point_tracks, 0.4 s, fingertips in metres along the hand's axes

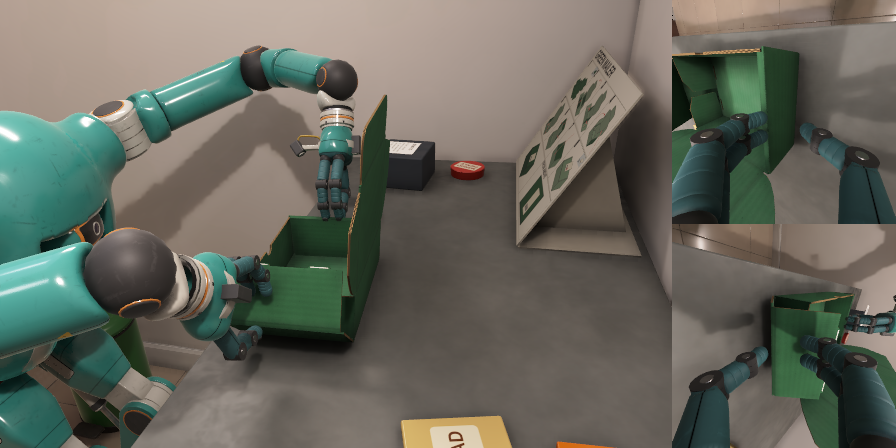R -100 106 663, 30 28 91, 2 -96 29, 35, tips 0 -27 146, 12 26 147, -12 25 147. L 1 -19 934, -1 100 -9, 26 9 96, 35, tips 0 26 145, 12 -26 147, -12 -25 147. Base. Camera 1321, -7 -89 -44
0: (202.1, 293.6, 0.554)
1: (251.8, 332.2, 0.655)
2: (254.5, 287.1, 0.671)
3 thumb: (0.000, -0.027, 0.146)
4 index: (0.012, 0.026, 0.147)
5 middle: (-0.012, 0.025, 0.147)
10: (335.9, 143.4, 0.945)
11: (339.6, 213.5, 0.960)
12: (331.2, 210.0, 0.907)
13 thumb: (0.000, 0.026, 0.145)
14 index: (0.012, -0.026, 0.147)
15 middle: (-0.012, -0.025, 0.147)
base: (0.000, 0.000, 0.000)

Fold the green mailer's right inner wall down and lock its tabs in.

0: (227.5, 259.7, 0.603)
1: (269.3, 302.6, 0.703)
2: (271.9, 261.4, 0.720)
10: (336.8, 151.4, 0.949)
11: (339.3, 220.5, 0.962)
12: (333.3, 219.1, 0.923)
13 thumb: (0.000, 0.027, 0.145)
14 index: (0.012, -0.014, 0.145)
15 middle: (-0.012, -0.019, 0.146)
